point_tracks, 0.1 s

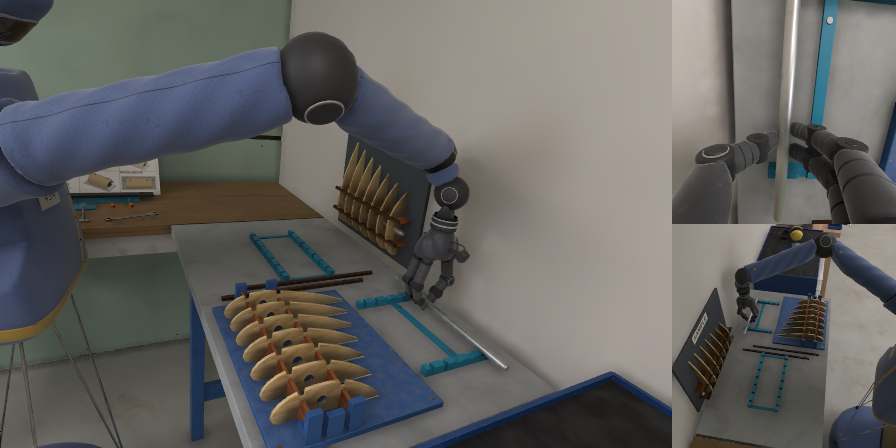R 217 179 987, -16 94 29, -88 0 -48, 10, tips 0 -17 176, 15 16 178, -15 16 178. Base. Camera 497, 11 -94 -32
0: (435.9, 251.3, 0.952)
1: (429.3, 296.4, 0.994)
2: (419.7, 297.5, 0.980)
3: (0.000, -0.017, 0.176)
4: (0.015, 0.016, 0.178)
5: (-0.015, 0.016, 0.178)
base: (0.000, 0.000, 0.000)

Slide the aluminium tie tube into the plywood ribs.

0: (437.6, 238.6, 0.942)
1: (429.3, 284.9, 0.982)
2: (422.9, 285.5, 0.973)
3: (0.000, -0.002, 0.170)
4: (0.015, 0.003, 0.173)
5: (-0.015, 0.004, 0.174)
